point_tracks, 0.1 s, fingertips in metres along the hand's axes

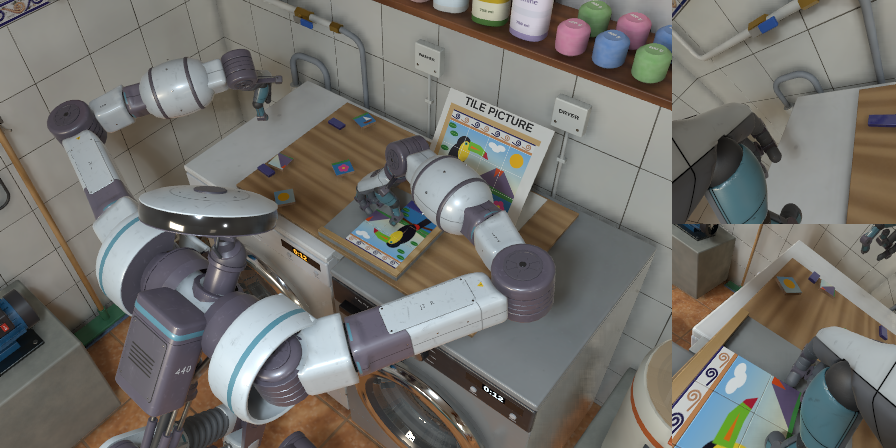R 118 -20 1746, 21 74 63, -72 -32 62, 40, tips 21 16 146, 22 99 147, 9 54 91. L -206 -338 1946, 8 67 74, -5 75 -67, 37, tips 23 -18 142, 23 -98 144, 9 -54 93. Base. Camera 1314, -8 -68 -73
0: (371.7, 179.6, 1.670)
1: (388.6, 218.9, 1.727)
2: (371.2, 211.7, 1.765)
3 thumb: (0.021, 0.016, 0.146)
4 index: (0.022, 0.099, 0.147)
5 middle: (0.009, 0.054, 0.091)
10: (258.4, 74.2, 1.857)
11: (264.0, 114.4, 1.927)
12: (266.2, 102.1, 1.965)
13 thumb: (0.023, -0.018, 0.142)
14 index: (0.023, -0.098, 0.144)
15 middle: (0.009, -0.054, 0.093)
base: (0.000, 0.000, 0.000)

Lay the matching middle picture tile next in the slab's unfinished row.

0: (368.7, 174.6, 1.664)
1: (385.8, 214.2, 1.722)
2: (368.5, 207.1, 1.759)
3 thumb: (0.021, 0.016, 0.148)
4 index: (0.021, 0.100, 0.152)
5 middle: (0.009, 0.054, 0.092)
10: (258.5, 74.2, 1.857)
11: (264.0, 114.4, 1.927)
12: (266.3, 102.2, 1.965)
